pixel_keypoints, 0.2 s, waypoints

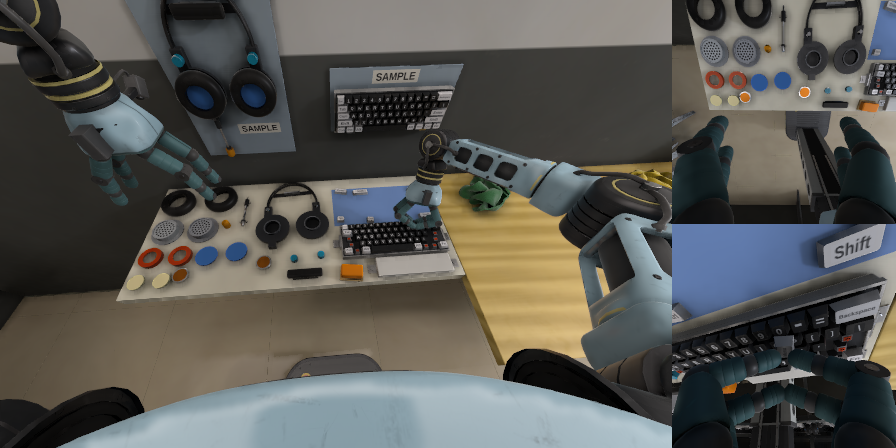R 210 13 612, -11 88 47, 97 19 -13, 5, tips 19 -10 110, 19 11 110, -19 7 108, -19 -6 108. L -265 -59 353, 0 57 82, 100 -7 4, 112, tips 19 66 131, 19 -66 131, -19 -66 131, -19 66 131. Camera 558, 0 -57 -82

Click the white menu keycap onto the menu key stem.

R603458465575512483580517478t500503498i500495497m500498499r500501499 L267332500374440500289447500
